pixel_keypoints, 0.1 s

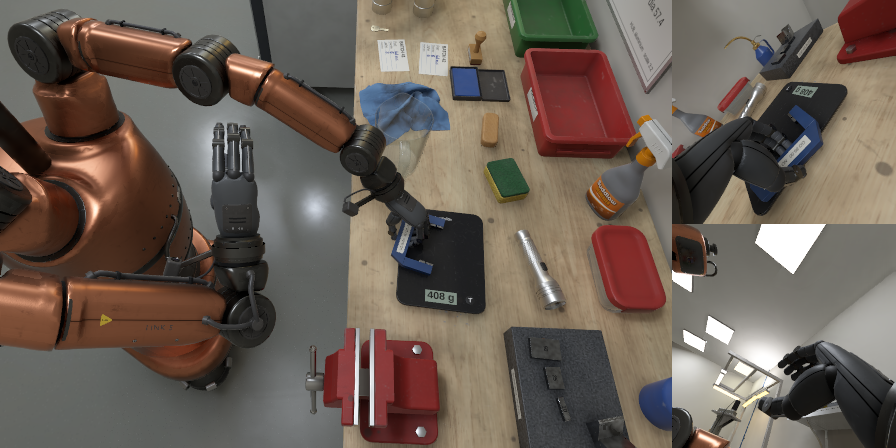R -142 -99 564, -16 -86 49, 21 -51 -83, 45, tips 13 11 104, 18 68 105, 3 68 105, -10 68 102. L 138 29 894, -1 62 79, -92 -32 24, 24, tips 14 -20 104, 18 -57 104, 4 -56 105, -11 -56 102. Camera 822, 0 -50 -87

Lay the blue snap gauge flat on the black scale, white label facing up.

R392504500388408503388355497t500500500i500500500m500499500r500500500 L577462499555514500580527498t500504499i500495500m501495500r500494500
